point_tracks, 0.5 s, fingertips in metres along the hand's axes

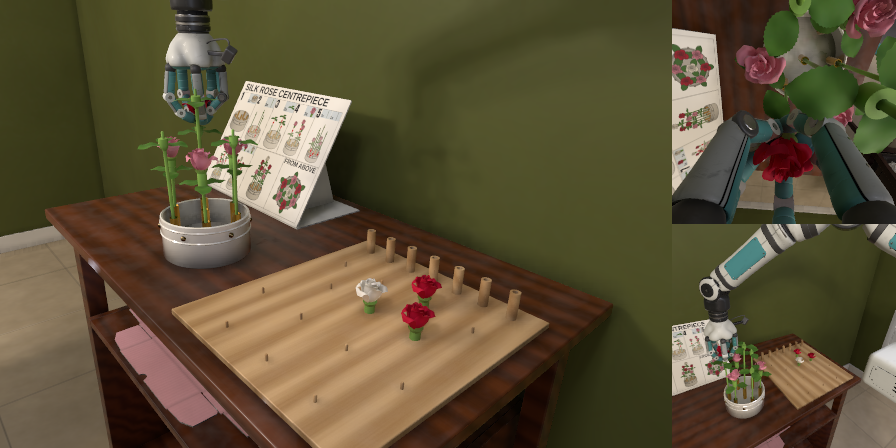R -257 -202 942, -3 93 37, -100 -6 6, 10, tips 0 -11 144, 9 -9 144, 10 13 141, -7 9 145, -9 -3 144. Base. Camera 418, 3 -93 -37
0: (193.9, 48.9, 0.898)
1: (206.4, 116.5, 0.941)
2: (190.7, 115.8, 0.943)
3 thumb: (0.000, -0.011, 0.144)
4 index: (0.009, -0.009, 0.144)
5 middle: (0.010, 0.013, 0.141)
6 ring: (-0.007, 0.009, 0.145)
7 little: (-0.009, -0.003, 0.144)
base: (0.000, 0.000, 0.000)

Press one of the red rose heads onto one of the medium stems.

0: (194.3, 57.4, 0.899)
1: (207.0, 124.5, 0.943)
2: (191.0, 123.8, 0.944)
3 thumb: (-0.001, 0.010, 0.129)
4 index: (-0.022, 0.011, 0.113)
5 middle: (-0.004, -0.006, 0.123)
6 ring: (0.011, -0.024, 0.111)
7 little: (0.026, 0.004, 0.113)
